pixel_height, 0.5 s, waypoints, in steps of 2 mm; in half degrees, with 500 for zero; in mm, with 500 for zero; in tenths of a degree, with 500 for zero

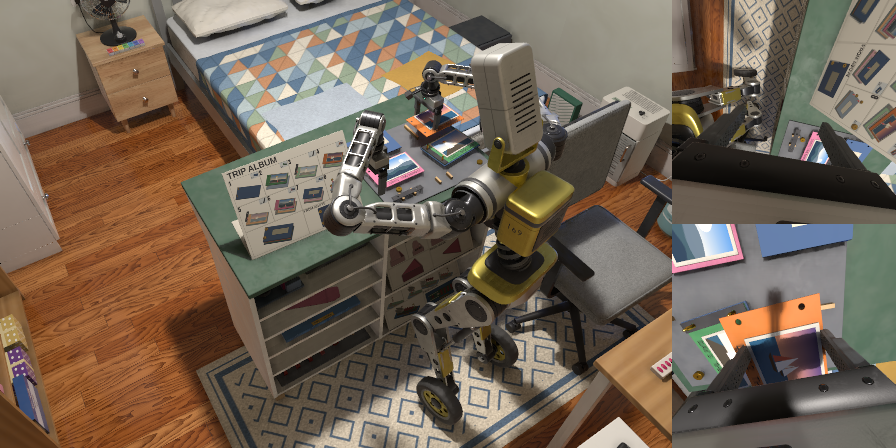R 304 1322 1699, -1 100 1, -55 -1 84, 97. L 70 1143 1189, 0 100 0, -52 0 86, 102. Base. Camera 2245, -2 75 66, 100 3 0

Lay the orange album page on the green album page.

R444133452499492499490 L370179551500500500500 B500500500
